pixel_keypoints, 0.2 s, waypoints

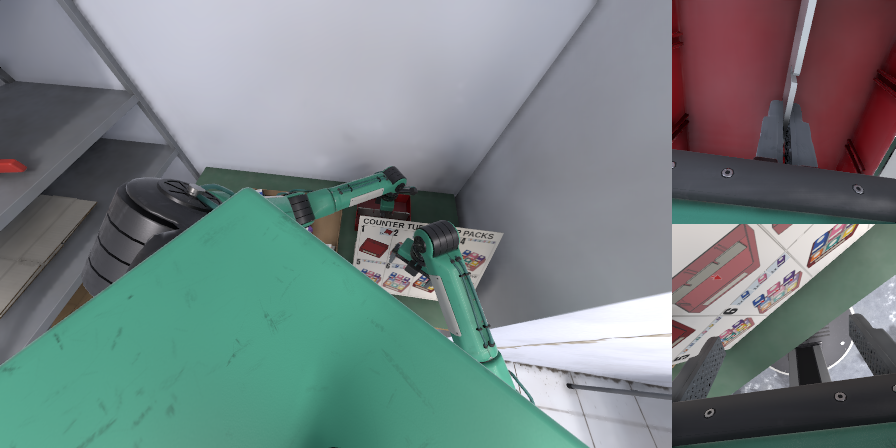R 220 142 671, 0 52 85, 77 55 -34, 110. L 202 -48 960, 1 51 86, -15 85 -50, 3. Base. Camera 1657, 0 -52 -85

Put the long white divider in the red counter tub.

R585545500554550500591589500 L551458503546489499546477507 B500500500
